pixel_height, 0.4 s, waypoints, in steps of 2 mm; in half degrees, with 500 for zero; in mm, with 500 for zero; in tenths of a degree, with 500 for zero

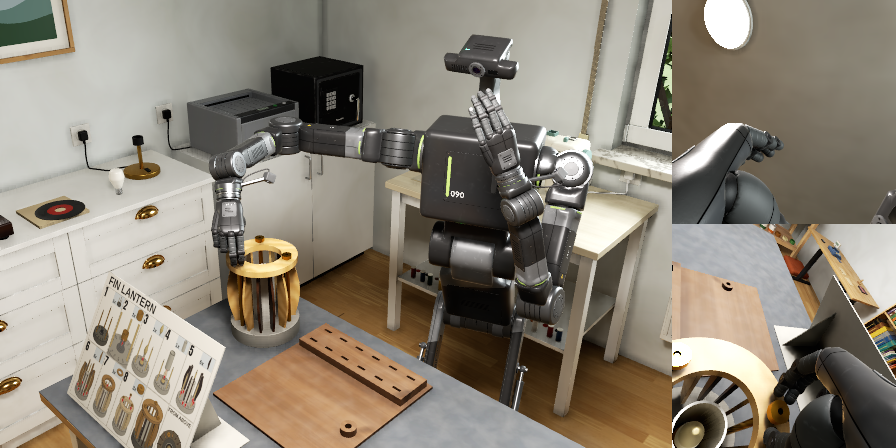R -241 804 1460, 0 100 1, 10 1 -100, 32, tips 15 23 124, 23 70 125, 6 70 125, -10 40 66, -21 39 60. L 328 431 1434, -34 -53 78, 21 76 61, 96, tips 15 12 123, 21 -106 124, 4 -106 125, -13 -107 122, -28 -104 102. Base. Camera 1885, 0 44 90, 100 0 0

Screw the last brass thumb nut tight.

R237255540500400500501t500500500i500500500m500500499r500500500l500500500 L486110727 B500500500
